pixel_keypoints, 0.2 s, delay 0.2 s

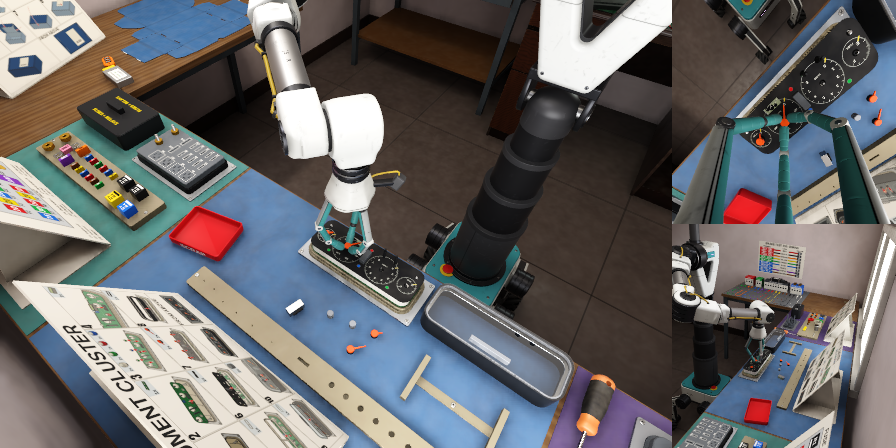R 23 41 760, 0 62 79, -38 73 -57, 9, tips 0 -10 199, 11 5 199, -9 6 199. Base. Camera 684, 0 -62 -79

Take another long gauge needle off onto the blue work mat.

R473488455479540458475553464t500507497i489495496m509495496 B500500500
